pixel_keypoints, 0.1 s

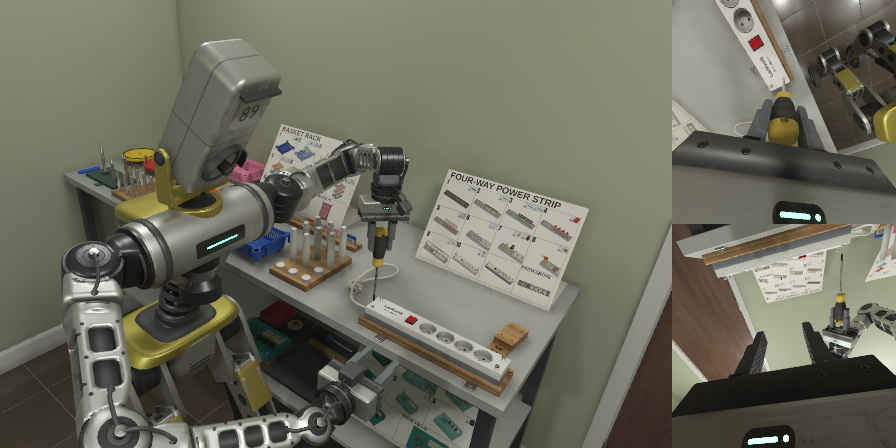R 84 259 937, 62 -33 71, -78 -30 54, 50. L 104 49 1165, -6 89 44, -98 3 -18, 33. Base. Camera 793, 5 -89 -45

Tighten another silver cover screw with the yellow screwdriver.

R505756500558714500528689500 L548459500536531496550526504 B500500500
